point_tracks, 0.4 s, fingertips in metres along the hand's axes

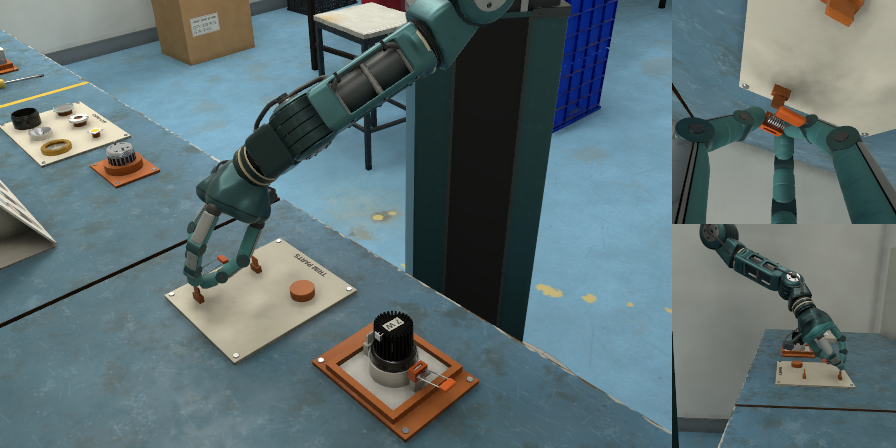R -178 67 840, -42 90 11, 57 36 -74, 13, tips 0 -28 153, 7 4 152, -8 4 152. Base. Camera 555, -5 -84 -54
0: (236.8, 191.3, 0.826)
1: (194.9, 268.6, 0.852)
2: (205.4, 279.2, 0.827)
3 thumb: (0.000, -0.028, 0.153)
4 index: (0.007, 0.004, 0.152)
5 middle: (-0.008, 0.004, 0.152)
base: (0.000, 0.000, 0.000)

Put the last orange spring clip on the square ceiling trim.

0: (242.5, 175.7, 0.808)
1: (216.6, 263.7, 0.829)
2: (213.2, 266.0, 0.808)
3 thumb: (0.000, -0.019, 0.150)
4 index: (0.002, 0.001, 0.149)
5 middle: (-0.002, 0.002, 0.149)
